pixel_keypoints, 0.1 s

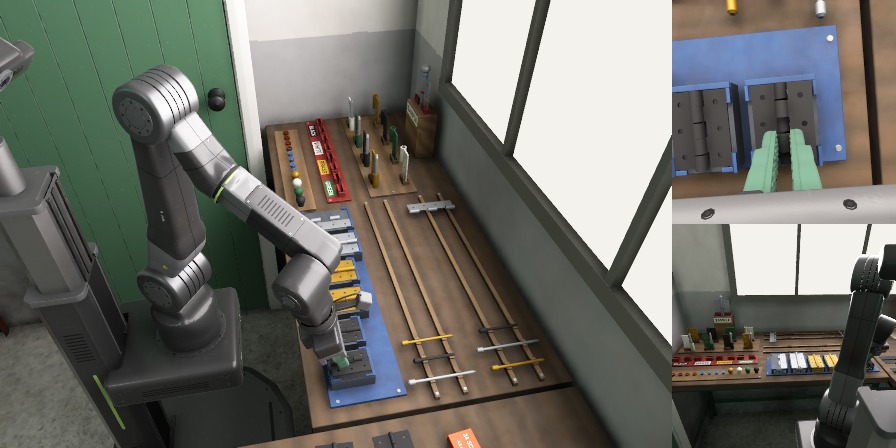R 10 256 980, 31 70 65, 17 63 -76, 10. Base. Camera 881, -2 -77 -64

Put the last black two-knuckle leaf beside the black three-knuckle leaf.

R486645502505692498507704506 B500500500
